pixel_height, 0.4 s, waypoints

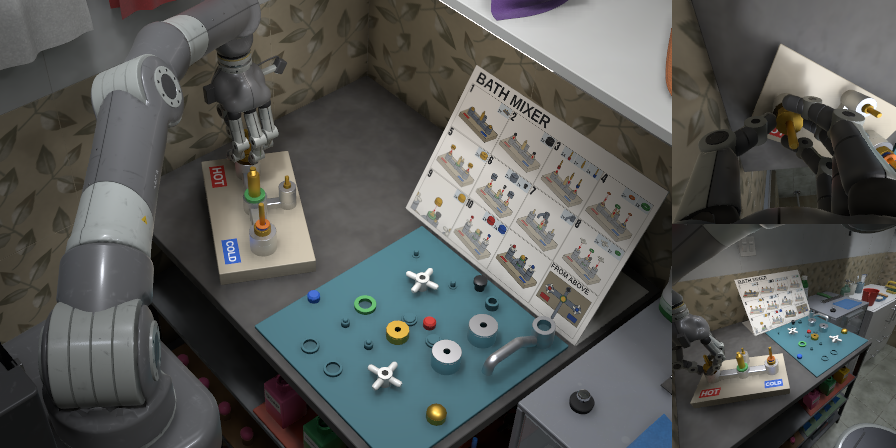R -169 1247 1465, 3 100 -5, 55 -6 -83, 31, tips 0 -21 174, 30 6 172, 0 33 180, -30 7 173. Base. Camera 1343, 0 71 71, 100 0 0

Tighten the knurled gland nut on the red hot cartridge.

R245144097500524500485t500524490i500501500m500468489r500499500 B500500500
